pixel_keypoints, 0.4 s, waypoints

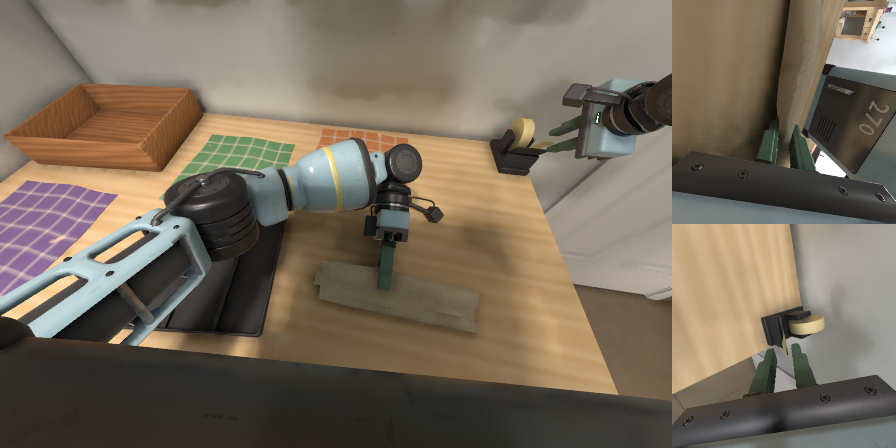R 446 -169 480, 8 -4 100, 11 -99 -5, 22. L 84 102 424, -12 99 -7, -8 -8 -99, 15. Base. Head 5 55. Camera 432, 0 -57 -82

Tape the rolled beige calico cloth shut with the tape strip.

R770346557709393543712363543 L553485499547587506545582494 B500500500
